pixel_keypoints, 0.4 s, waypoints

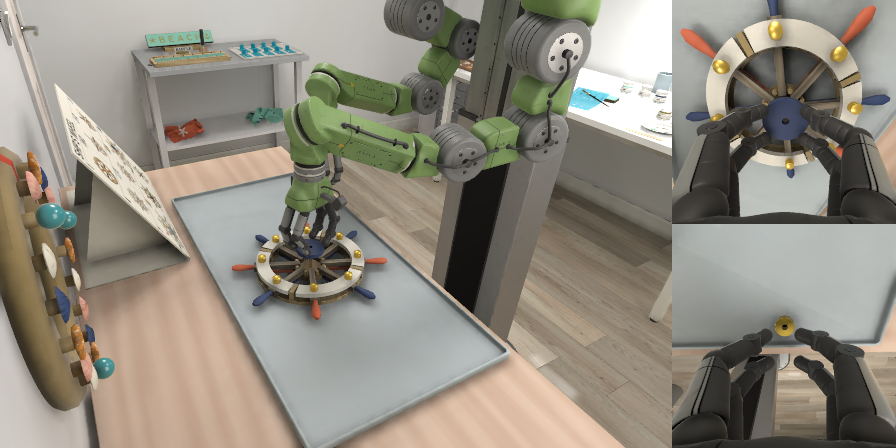R -33 -121 1261, -3 84 54, -50 -48 73, 24, tips 19 -20 147, 18 20 147, -18 19 147, -18 -20 147. L -53 35 970, -2 84 54, -71 37 -60, 33, tips 19 25 146, 18 -25 146, -18 -22 146, -18 26 146. Base. Camera 630, 3 -84 -54

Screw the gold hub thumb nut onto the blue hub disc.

R486374507i500500500m500500500r500500500 L474451508467533512481523502t499491497i500516494m500514495r500484495 B500500500
